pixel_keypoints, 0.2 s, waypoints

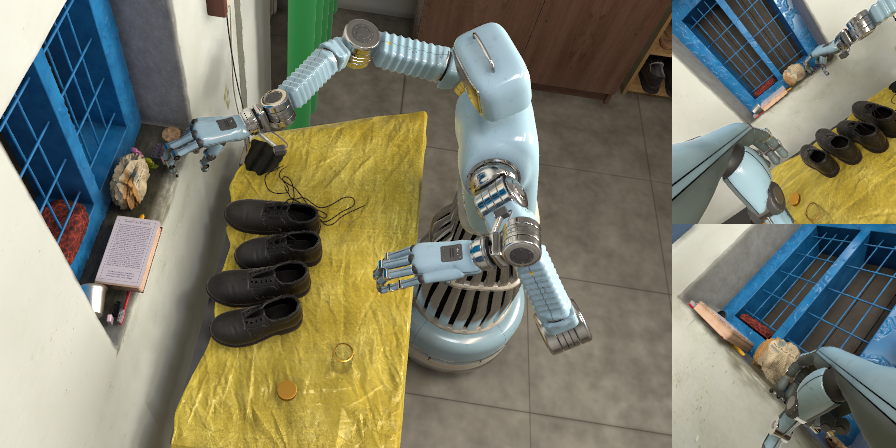R -338 -134 1504, -50 63 59, -75 2 -66, 68, tips 16 46 128, 25 132 127, 7 130 128, -9 63 72, -20 61 63. L 157 106 1314, -7 54 84, 100 7 4, 108, tips 16 -23 126, 25 -155 127, 7 -155 127, -11 -156 122, -28 -156 103. Camera 2195, 7 -54 -84

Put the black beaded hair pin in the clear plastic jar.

R371357501370414503333413499t500499500i501500500m500502499r500500500l501500500 L587531500
